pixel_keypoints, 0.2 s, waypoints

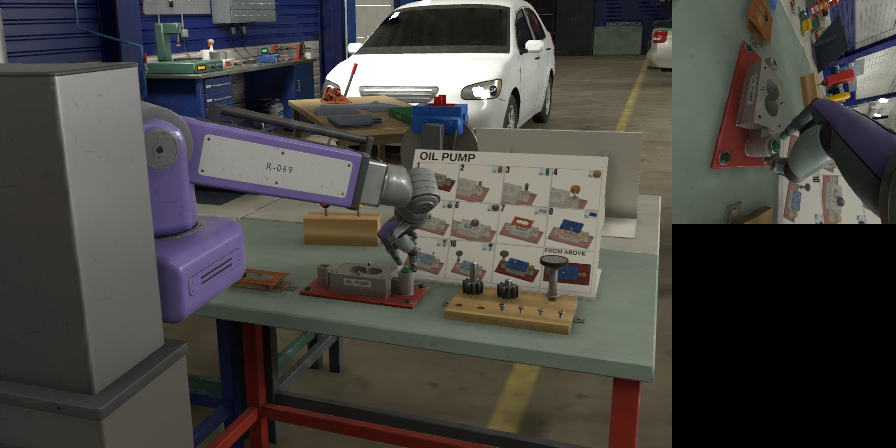R 142 79 1526, 35 78 52, -60 -23 76, 10, tips 15 27 122, 15 70 123, 7 34 80, -8 30 74, -18 32 65. Base. Camera 563, -3 -96 -27

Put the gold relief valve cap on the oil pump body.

R550484502573557501561549504t500498500i500501500m500502504r500501503l500501502
